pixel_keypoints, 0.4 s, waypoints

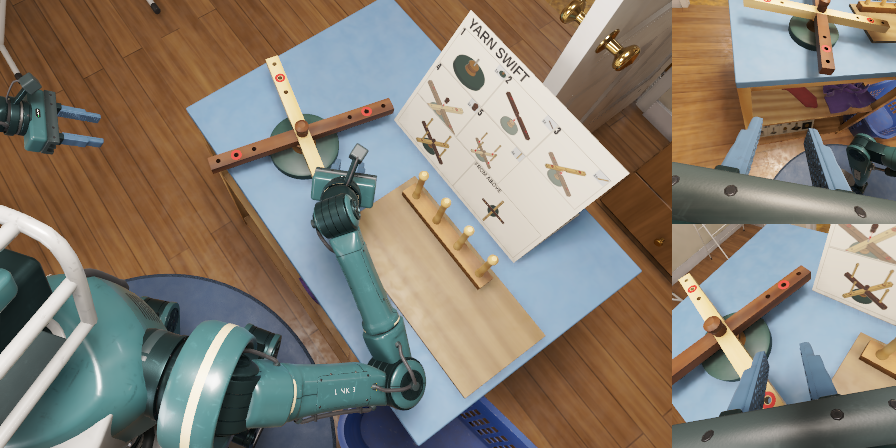R 26 -110 1020, 12 -47 88, 99 15 -5, 34. L -479 -187 1039, 72 5 69, 24 92 -32, 45. Base. Camera 1074, 0 -34 -94

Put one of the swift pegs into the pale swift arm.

R553488542561448537584469529 L192342500261380500258338500 B500500500
